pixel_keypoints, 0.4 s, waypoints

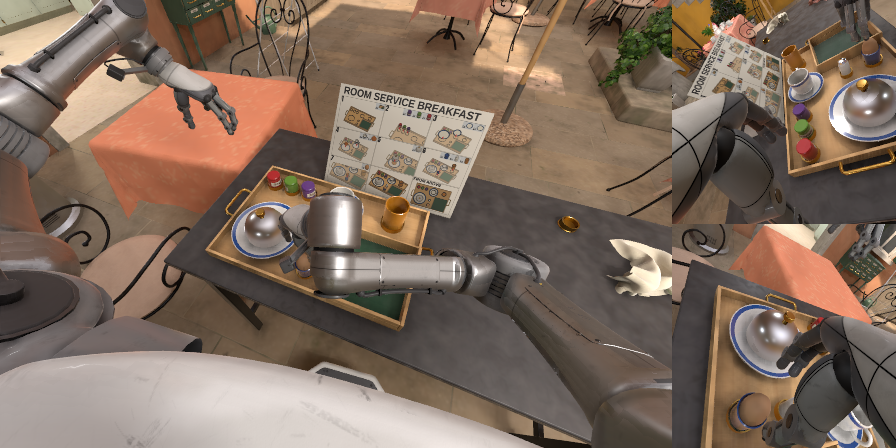R -80 52 583, 0 58 82, -60 -65 46, 61, tips 12 12 134, 26 89 136, 6 90 135, -11 43 71. L -331 -257 681, 0 58 81, -100 -7 5, 95, tips 10 5 134, 26 -106 136, 6 -107 135, -11 -44 71. Base. Head 14 54. Camera 1458, 0 -58 -82

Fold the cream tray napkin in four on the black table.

R456479475474550477453509483t500500500i500500500m500501500 L353283500355352499394355500t500500500i500499500m500500500r500500500 B500500500
